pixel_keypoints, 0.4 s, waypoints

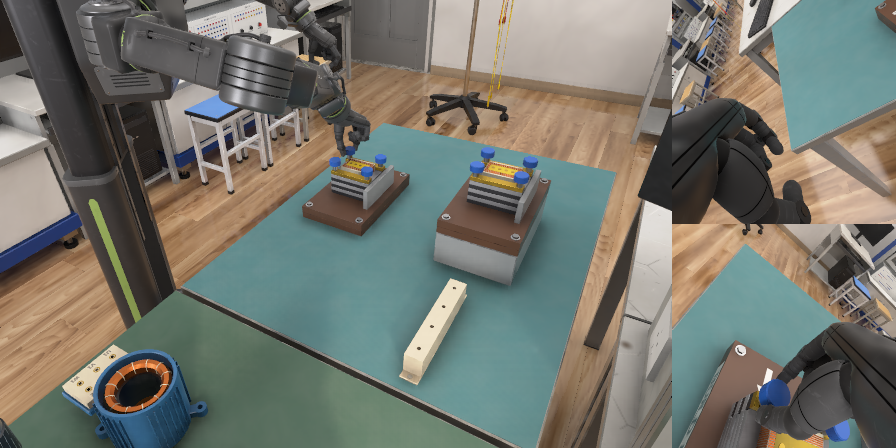R 31 -172 1106, 4 81 59, 70 -44 57, 13, tips 15 22 105, 12 58 106, 6 37 59, -8 34 54, -18 34 49. L -32 -442 1364, 4 81 58, -96 -13 25, 16, tips 14 -20 90, 14 -59 92, 5 -36 62, -8 -34 55, -18 -33 50. Base. Camera 617, -3 -81 -58

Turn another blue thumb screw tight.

R512312500509389502516384499t484503500i515497500m500500500r500500499l500500500 L486199500483265499493266501t500500500i500501500m500500500r500500500l500500499 B500500500
